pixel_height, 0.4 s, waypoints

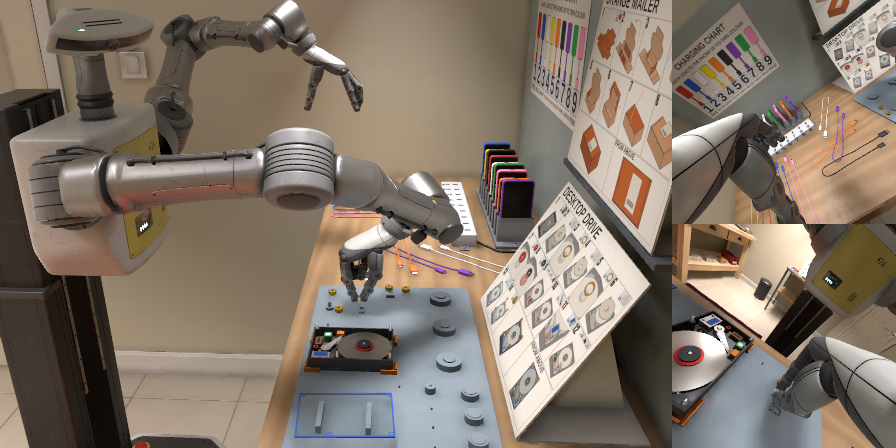R 32 605 1103, -4 100 0, -100 -4 8, 0, tips 17 43 134, 18 59 136, 7 47 72, -11 44 64. L -18 327 1560, 0 100 0, -100 0 9, 104, tips 9 10 133, 25 -112 135, 6 -113 135, -11 -113 131. Base. Camera 662, -1 38 92, 100 2 0

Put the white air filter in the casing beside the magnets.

R344312071501501500500t501511496i501487495m500500497r500501498 L331105336500500500500 B500500500
